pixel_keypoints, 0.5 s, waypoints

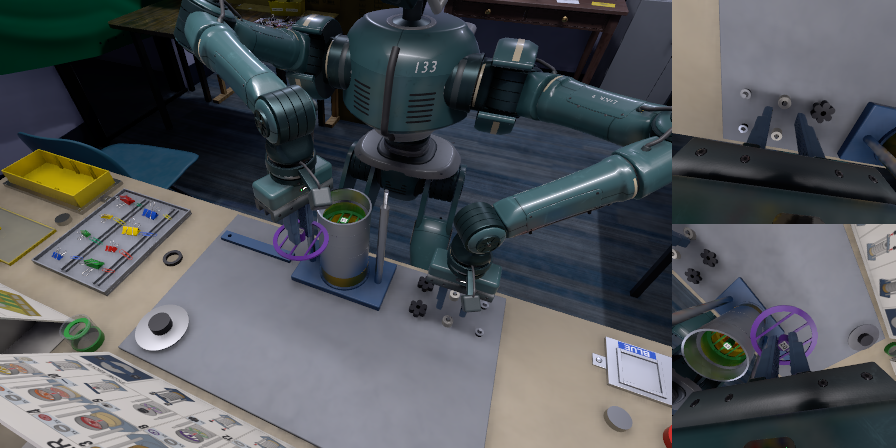R -58 14 618, 2 72 70, -73 49 -48, 14. L 219 154 714, 2 71 71, -91 -28 30, 32. Base. Camera 672, -2 -71 -70

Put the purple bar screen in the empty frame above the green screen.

R501361564507448550498457562 L628560500 B500500500
